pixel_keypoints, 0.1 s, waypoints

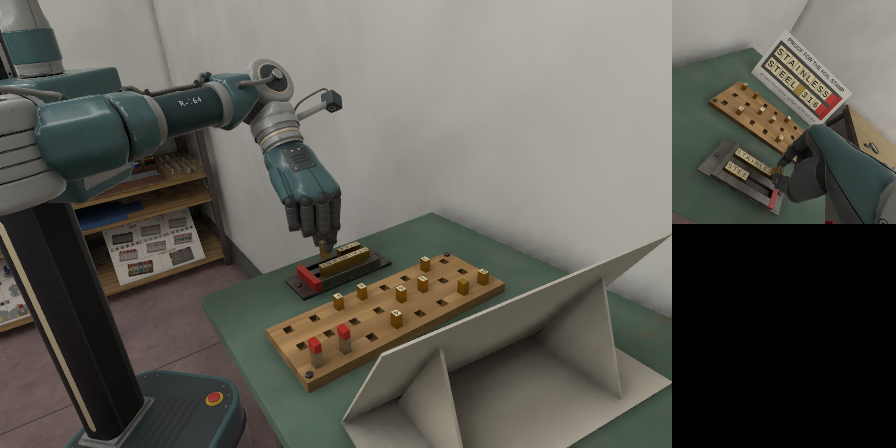R -18 24 620, 10 90 42, 51 32 -80, 0, tips 15 35 124, 16 57 126, 6 44 67, -10 41 60, -21 40 54. Camera 353, -9 -90 -43

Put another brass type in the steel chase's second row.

R485397550492513544497519551t501506498i501493498m500500500r500499500l500500500
